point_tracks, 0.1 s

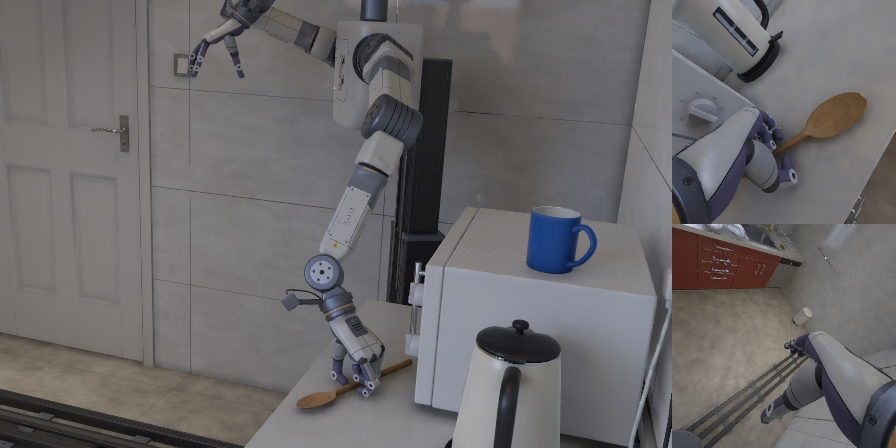R -302 -386 1847, -5 96 26, -98 1 -21, 96, tips 15 -12 123, 21 106 124, 4 106 125, -13 107 122, -28 104 102. L 31 307 1329, -5 96 26, -70 -22 68, 16, tips 17 -26 107, 17 -69 107, 6 -44 75, -10 -41 66, -21 -39 60. Base. Camera 636, 5 -96 -26
0: (216.9, 23.0, 1.816)
1: (239.5, 72.5, 1.859)
2: (193.5, 70.9, 1.836)
3: (0.015, -0.012, 0.123)
4: (0.021, 0.106, 0.124)
5: (0.004, 0.106, 0.125)
6: (-0.013, 0.107, 0.122)
7: (-0.028, 0.104, 0.102)
10: (355.7, 329.9, 1.298)
11: (345.0, 386.9, 1.341)
12: (358.9, 394.2, 1.317)
13: (0.017, -0.026, 0.107)
14: (0.017, -0.069, 0.107)
15: (0.006, -0.044, 0.075)
16: (-0.010, -0.041, 0.066)
17: (-0.021, -0.039, 0.060)
base: (0.000, 0.000, 0.000)

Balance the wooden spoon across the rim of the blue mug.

0: (216.9, 22.9, 1.816)
1: (239.5, 72.5, 1.859)
2: (193.5, 70.9, 1.835)
10: (355.7, 330.0, 1.298)
11: (345.9, 387.4, 1.340)
12: (358.0, 393.8, 1.319)
13: (0.018, -0.031, 0.107)
14: (0.018, -0.064, 0.108)
15: (0.006, -0.043, 0.074)
